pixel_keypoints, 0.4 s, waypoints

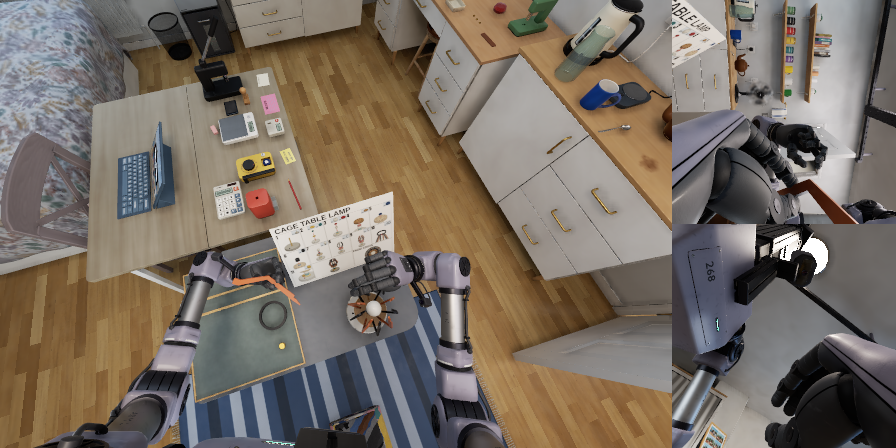R 43 137 524, -95 31 -6, -7 -40 -91, 15, tips 15 32 124, 22 62 125, 5 62 125, -11 40 66, -27 38 59. L -149 143 619, 51 32 -80, -82 47 -33, 0, tips 14 -36 124, 21 -55 126, 5 -45 62, -12 -42 56, -28 -40 51. Base. Head 5 69. Camera 1006, 0 -36 -93

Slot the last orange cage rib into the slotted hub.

R573569500520599495520596506t500500500i500500500r500500499l500500500 L460576455461588415469582414t504487496i499513495m500500500r500501501l500500500 B500500500
